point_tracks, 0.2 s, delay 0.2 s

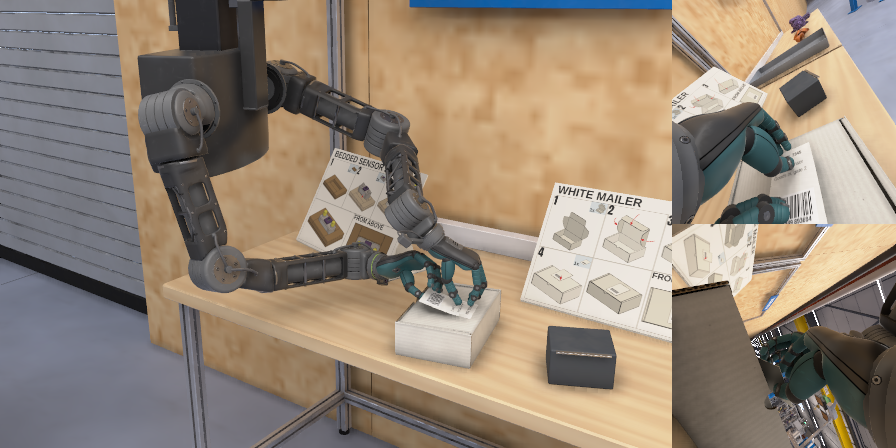R 206 147 1641, 42 64 -64, 67 -70 -26, 17, tips 14 31 124, 21 62 125, 4 63 126, -13 63 122. L 271 159 1601, 13 95 28, -96 5 26, 11, tips 15 -34 124, 21 -60 125, 4 -60 125, -12 -60 122. Base. Camera 758, -2 -95 -31
0: (403.8, 253.9, 1.718)
1: (424.3, 296.6, 1.645)
2: (436.2, 285.2, 1.636)
3: (0.014, 0.031, 0.124)
4: (0.021, 0.062, 0.125)
5: (0.004, 0.063, 0.126)
6: (-0.013, 0.063, 0.122)
10: (458.8, 244.6, 1.567)
11: (456.3, 298.4, 1.605)
12: (470.8, 297.9, 1.597)
13: (0.015, -0.034, 0.124)
14: (0.021, -0.060, 0.125)
15: (0.004, -0.060, 0.125)
16: (-0.012, -0.060, 0.122)
base: (0.000, 0.000, 0.000)

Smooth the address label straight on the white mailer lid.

0: (404.4, 253.4, 1.721)
1: (425.0, 295.9, 1.648)
2: (436.7, 284.7, 1.639)
3: (0.015, 0.032, 0.124)
5: (0.004, 0.063, 0.125)
10: (459.4, 244.3, 1.571)
11: (456.6, 298.0, 1.609)
12: (471.4, 297.5, 1.601)
13: (0.015, -0.034, 0.125)
15: (0.004, -0.059, 0.125)
